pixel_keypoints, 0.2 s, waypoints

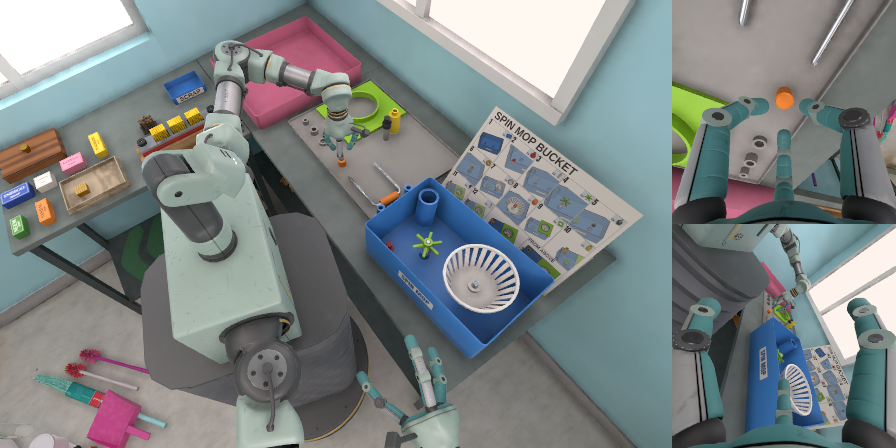R 117 238 656, -32 -76 56, 84 -51 -21, 142, tips 0 -82 147, 71 41 147, -71 41 147. L 16 -238 1198, 7 51 85, -2 86 -51, 41, tips 0 28 147, 25 -14 147, -24 -14 146. Base. Camera 984, -8 -51 -86

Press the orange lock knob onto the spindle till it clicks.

R597810500 L502347500504397502504380498t500499500i500500500m500500500 B500500500
